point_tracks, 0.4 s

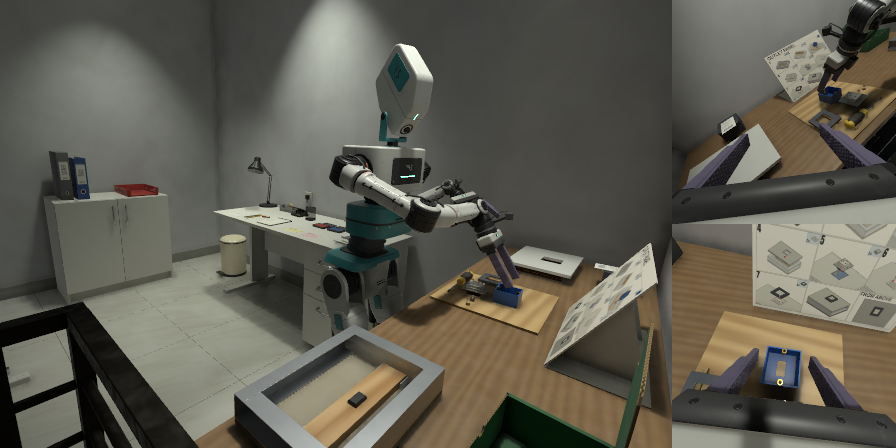R 583 184 1115, 40 90 -15, -62 15 -77, 92. L 651 -21 1466, 38 61 -69, -92 26 -28, 128. Base. Camera 1296, 4 -97 -23
0: (493.4, 245.5, 1.133)
1: (513.9, 274.0, 1.158)
2: (506.6, 283.3, 1.072)
10: (466.0, 202.5, 1.550)
11: (470.1, 222.5, 1.446)
12: (497.2, 213.9, 1.487)
base: (0.000, 0.000, 0.000)

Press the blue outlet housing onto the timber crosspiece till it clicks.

0: (493.2, 246.9, 1.133)
1: (513.7, 275.4, 1.159)
2: (506.3, 284.8, 1.073)
10: (466.0, 202.5, 1.549)
11: (470.1, 222.5, 1.446)
12: (497.2, 213.8, 1.487)
